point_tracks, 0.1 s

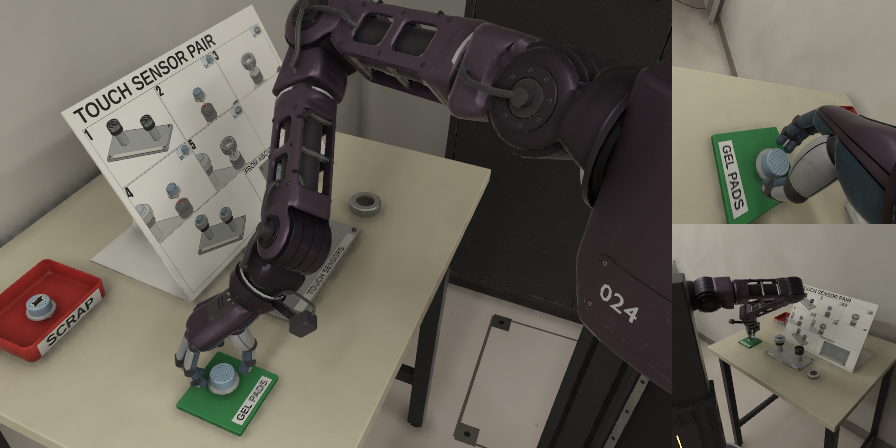R -135 176 727, 0 77 64, -97 15 -19, 39, tips 12 14 104, 20 65 105, 5 65 105, -9 34 55, -18 34 49. Base. Camera 630, 0 -77 -63
0: (208.6, 300.7, 0.651)
1: (246.2, 365.3, 0.732)
2: (196.6, 375.1, 0.721)
3: (0.012, 0.014, 0.104)
4: (0.020, 0.065, 0.105)
5: (0.005, 0.065, 0.105)
6: (-0.009, 0.034, 0.055)
7: (-0.018, 0.034, 0.049)
base: (0.000, 0.000, 0.000)

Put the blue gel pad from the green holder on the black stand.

0: (209.9, 304.2, 0.654)
1: (247.1, 368.2, 0.736)
2: (197.8, 378.0, 0.725)
